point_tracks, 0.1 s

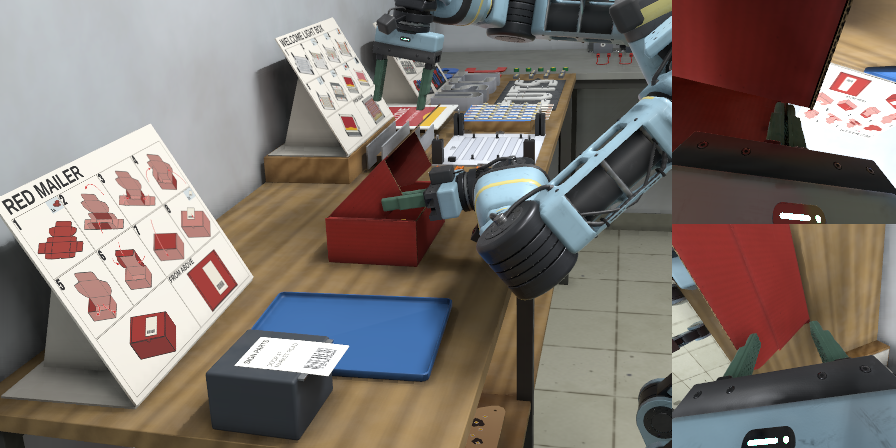R 112 -222 1570, -14 93 33, -92 -24 31, 70. L 90 -35 1469, -93 13 34, -28 35 -89, 2. Base. Camera 541, -6 -95 -31
0: (409.7, 29.3, 1.530)
1: (422.8, 102.7, 1.556)
2: (374.8, 92.6, 1.583)
10: (460.5, 191.4, 1.428)
11: (388.0, 204.0, 1.459)
12: (391.0, 199.5, 1.479)
base: (0.000, 0.000, 0.000)

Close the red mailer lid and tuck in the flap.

0: (400.2, 46.2, 1.503)
1: (417.4, 119.3, 1.535)
2: (367.3, 111.3, 1.556)
10: (460.4, 191.7, 1.428)
11: (388.1, 204.4, 1.460)
12: (390.9, 200.3, 1.478)
